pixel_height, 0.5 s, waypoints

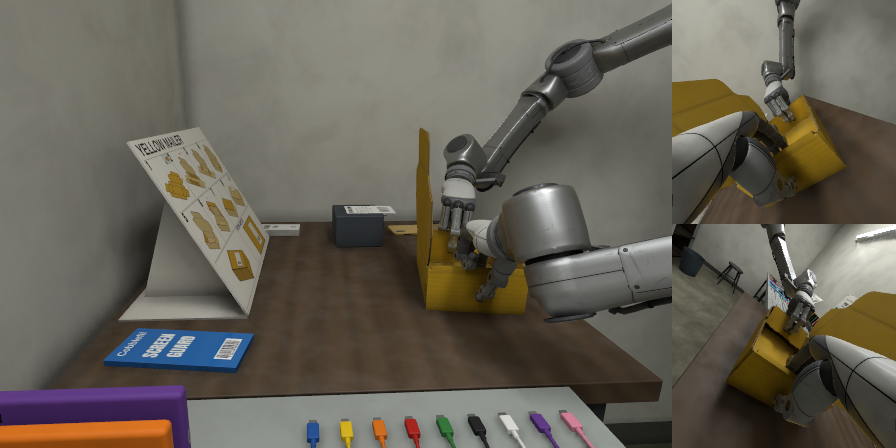R 245 279 874, -18 96 -21, -24 -25 -94, 5, tips 16 37 132, 25 56 134, 8 59 134, -11 47 60. L 224 268 654, -8 92 39, 2 40 -92, 35, tips 15 -29 133, 26 -79 136, 7 -81 136, -11 -44 68. Base. Camera 315, 0 26 97, 100 -1 0

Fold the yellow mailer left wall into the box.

R455251026500500499496t500512496i498493497m499492496r500499501 L477282047500500500484t499499500i499506499m500508498r500500500 B500500500
